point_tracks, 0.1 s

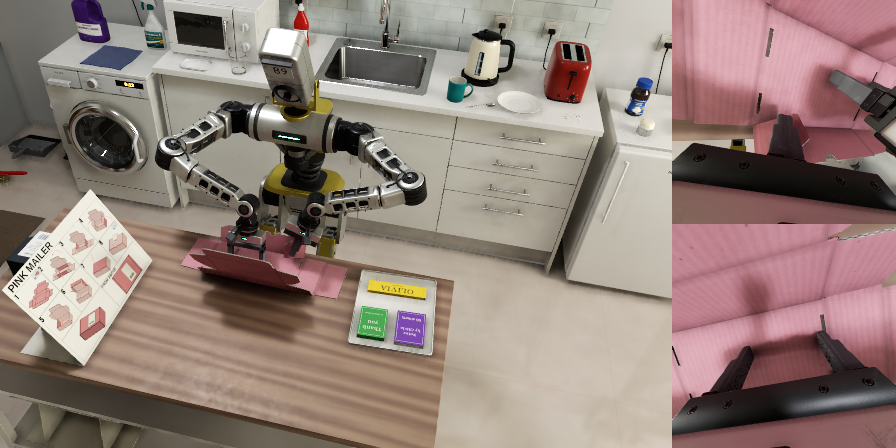R -288 131 1909, -9 90 43, -97 -18 16, 89. L -137 90 1921, -38 71 60, -90 -43 -6, 0. Base. Camera 1373, 3 -76 -65
0: (246.0, 230.5, 1.857)
1: (261.2, 267.3, 1.900)
2: (228.9, 260.8, 1.918)
10: (305.3, 224.6, 1.849)
11: (289.5, 249.6, 1.921)
12: (295.2, 252.2, 1.922)
base: (0.000, 0.000, 0.000)

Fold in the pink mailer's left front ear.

0: (246.0, 233.2, 1.865)
1: (261.4, 269.5, 1.909)
2: (229.0, 263.2, 1.926)
10: (304.0, 223.4, 1.864)
11: (287.7, 247.6, 1.936)
12: (293.4, 250.4, 1.938)
